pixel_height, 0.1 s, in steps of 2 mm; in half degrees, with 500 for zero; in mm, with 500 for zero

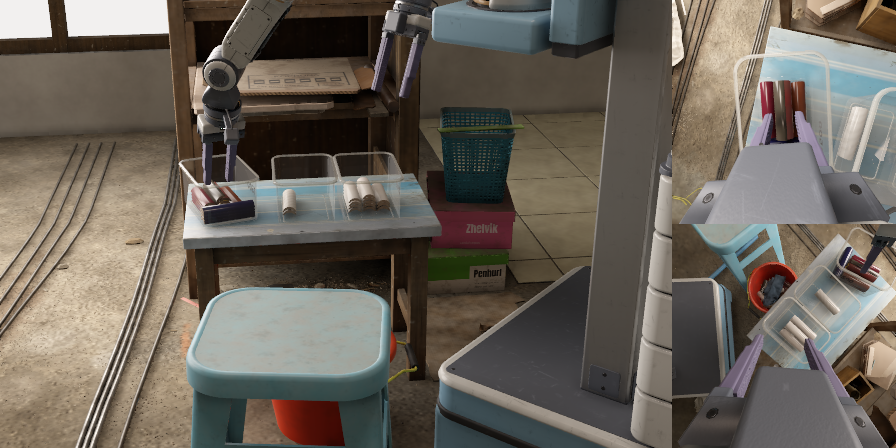R 96 452 1784, -25 94 -24, -68 0 73, 60. L -235 623 1789, -13 94 31, 92 0 40, 32. Camera 1044, 0 38 93, 100 1 0

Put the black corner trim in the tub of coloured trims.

R390087296 L217147240500500500504
